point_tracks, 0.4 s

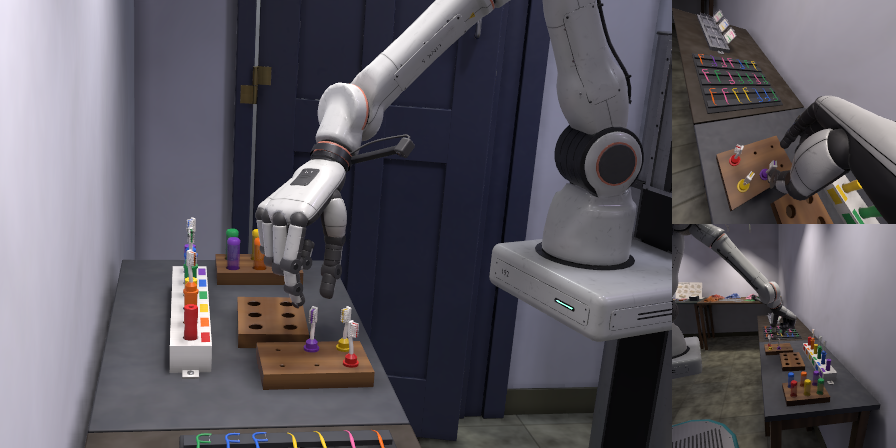R -35 97 1342, 4 99 13, -63 12 -77, 25, tips 21 34 177, 21 99 178, 9 61 105, -14 57 93, -30 55 84. Base. Camera 588, 6 -96 -28
0: (308.2, 208.0, 1.326)
1: (321.3, 286.0, 1.359)
2: (301.5, 291.5, 1.324)
3: (0.021, 0.034, 0.177)
4: (0.021, 0.099, 0.178)
5: (0.009, 0.061, 0.105)
6: (-0.014, 0.057, 0.093)
7: (-0.030, 0.055, 0.084)
base: (0.000, 0.000, 0.000)

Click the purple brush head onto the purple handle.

0: (307.0, 229.6, 1.336)
1: (318.5, 306.9, 1.366)
2: (302.0, 312.0, 1.337)
3: (0.021, 0.039, 0.177)
4: (0.021, 0.094, 0.178)
5: (0.009, 0.061, 0.106)
6: (-0.014, 0.057, 0.094)
7: (-0.030, 0.056, 0.084)
